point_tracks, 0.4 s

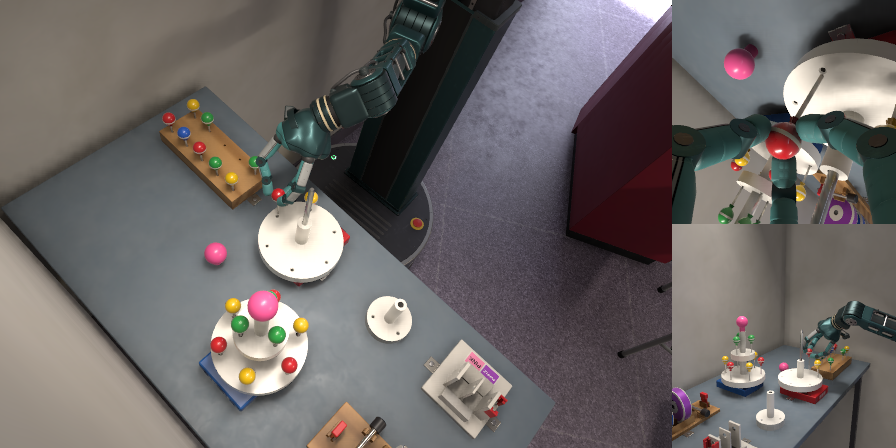R -102 -56 896, -43 81 40, 90 41 12, 21, tips 0 -19 152, 16 9 152, -16 9 152. Camera 913, 15 -46 -87
0: (305.6, 133.4, 0.848)
1: (268.3, 187.3, 0.893)
2: (289.1, 196.9, 0.898)
3: (0.000, -0.019, 0.152)
4: (0.016, 0.009, 0.152)
5: (-0.016, 0.009, 0.152)

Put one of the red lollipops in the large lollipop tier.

0: (306.2, 135.2, 0.855)
1: (271.8, 190.5, 0.897)
2: (284.9, 196.7, 0.901)
3: (0.000, -0.011, 0.148)
4: (0.005, 0.003, 0.147)
5: (-0.006, 0.003, 0.146)
